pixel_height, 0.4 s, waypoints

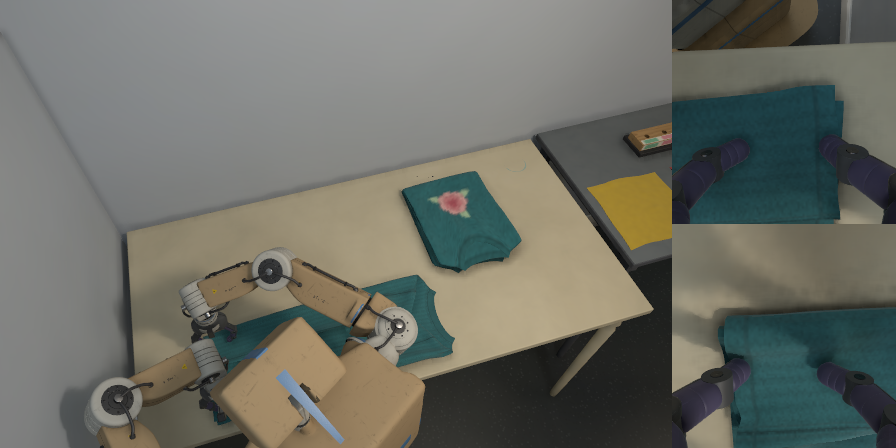R -364 1382 644, 0 100 0, 96 0 27, 46, tips 0 -31 146, 0 31 147. L -315 1382 468, 0 100 0, -96 0 -27, 47, tips 0 32 146, 0 -32 146. Base. Camera 1409, -2 80 60, 100 3 0

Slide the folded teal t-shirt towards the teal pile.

R218342016500499500499t500501500i500500500 L228404016500499500499t500501500i500500500 B500500500
